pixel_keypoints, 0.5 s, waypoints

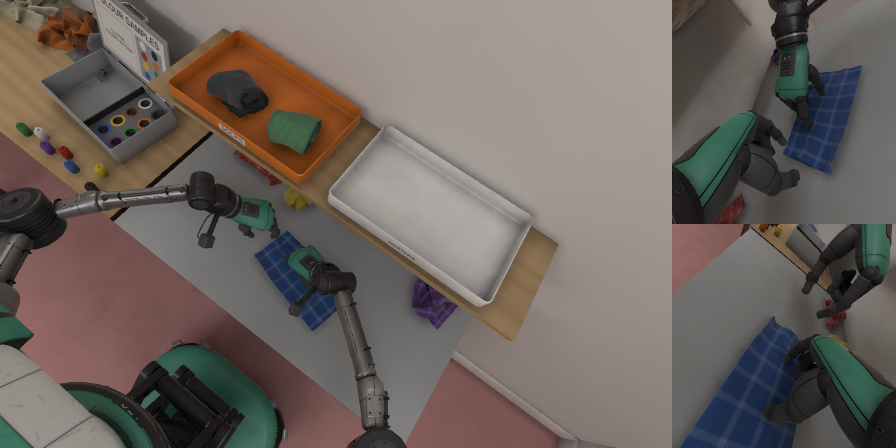R -98 133 966, -11 38 92, -65 -72 22, 47, tips 15 4 125, 15 89 125, 6 44 75, -10 40 66, -21 39 60. L -189 28 922, -8 40 91, -100 -5 -7, 25, tips 15 -19 124, 15 -74 125, 7 -44 75, -10 -40 66, -22 -39 59. Base. Camera 978, 11 -39 -91

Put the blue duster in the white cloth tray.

R463552507469583507455559505t500500500i500501500m500500500r500500500l500500500 L420485500416514500436515500t500500500i500500500m500500500r500500500l500500500 B500500500
